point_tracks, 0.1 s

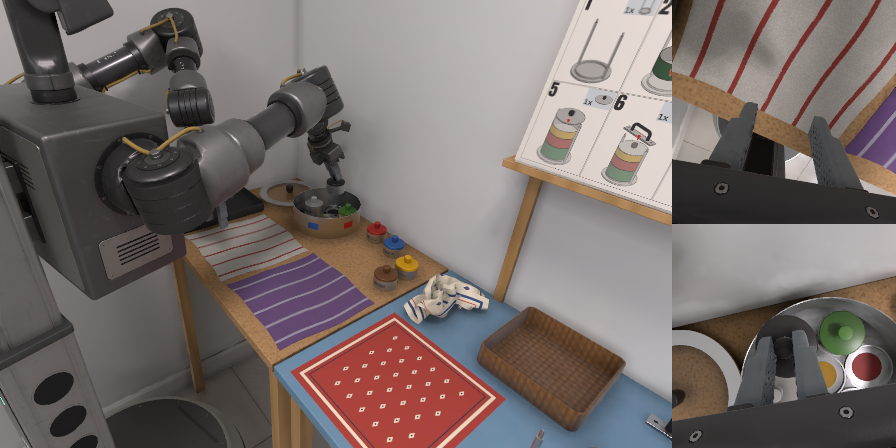R -1 -152 1245, 31 65 70, 62 42 -66, 16. L -304 -11 1023, 0 83 55, 80 33 -50, 46. Base. Camera 1418, 5 -87 -49
0: (321.6, 143.1, 1.161)
1: (331.0, 171.6, 1.257)
2: (338.3, 175.6, 1.233)
10: (206.8, 176.1, 0.956)
11: (223.8, 222.9, 1.006)
12: (206.7, 214.4, 1.039)
base: (0.000, 0.000, 0.000)

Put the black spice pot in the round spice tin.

0: (321.4, 148.4, 1.170)
1: (332.4, 177.3, 1.260)
2: (336.4, 179.5, 1.246)
10: (206.6, 176.0, 0.957)
11: (223.6, 222.8, 1.006)
12: (206.6, 214.4, 1.039)
